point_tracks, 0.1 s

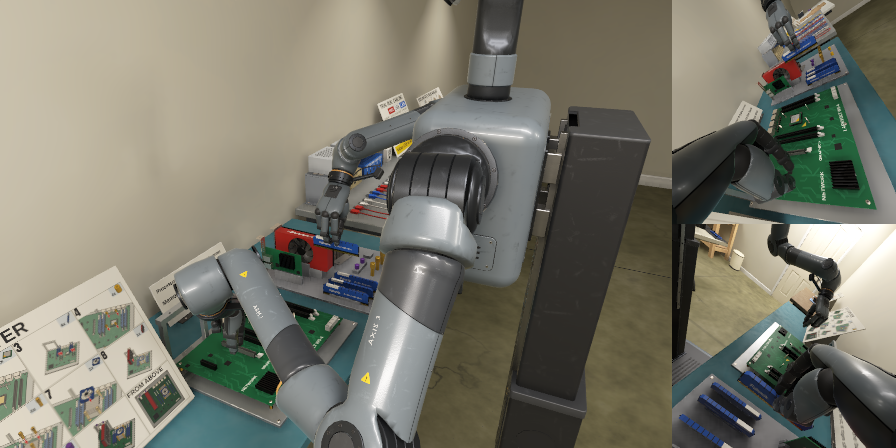R -1 36 1184, 0 91 41, -45 37 -82, 1, tips 17 38 123, 24 56 125, 6 55 124, -14 43 56. L -193 225 892, 0 91 42, 6 42 -91, 0, tips 16 -36 124, 24 -57 125, 6 -44 75, -13 -40 67. Base. Camera 702, 0 -90 -43
0: (334.7, 192.5, 1.134)
1: (336.5, 235.5, 1.192)
2: (332.9, 238.7, 1.175)
3: (0.017, 0.038, 0.123)
4: (0.024, 0.056, 0.125)
5: (0.006, 0.055, 0.124)
6: (-0.014, 0.043, 0.056)
10: (227.2, 287.9, 0.841)
11: (232.8, 344.8, 0.883)
12: (234.3, 338.0, 0.901)
13: (0.016, -0.036, 0.124)
14: (0.024, -0.057, 0.125)
15: (0.006, -0.044, 0.075)
16: (-0.013, -0.040, 0.067)
base: (0.000, 0.000, 0.000)

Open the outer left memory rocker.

0: (320.4, 202.8, 1.118)
1: (322.7, 245.8, 1.176)
2: (318.9, 249.1, 1.160)
3: (0.020, 0.063, 0.113)
4: (0.023, 0.042, 0.119)
5: (0.006, 0.044, 0.119)
6: (-0.013, 0.043, 0.056)
10: (227.0, 288.0, 0.841)
11: (232.7, 344.9, 0.883)
12: (234.1, 338.1, 0.901)
14: (0.024, -0.057, 0.126)
15: (0.006, -0.044, 0.076)
